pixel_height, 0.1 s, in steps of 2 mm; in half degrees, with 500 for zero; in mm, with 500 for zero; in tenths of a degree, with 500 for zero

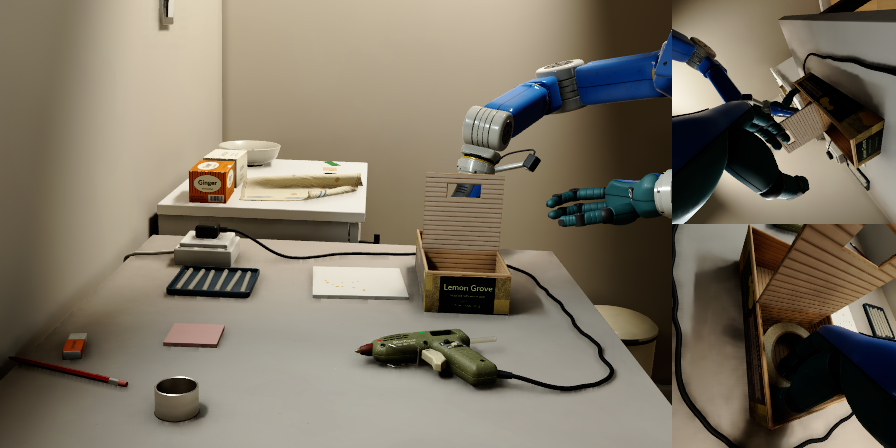R 244 387 1367, 20 96 20, -69 28 -66, 13, tips 16 30 125, 21 57 125, 5 59 124. L 332 259 1140, -97 25 4, -4 0 -100, 51, tips 15 -14 124, 21 -80 125, 4 -79 125. Base. Camera 1167, 1 24 97, 100 -3 0

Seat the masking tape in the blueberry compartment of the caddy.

R469257388500500500487t501520493i500490496m499495498 L561214454t500500500i500500500m500500500 B500500500
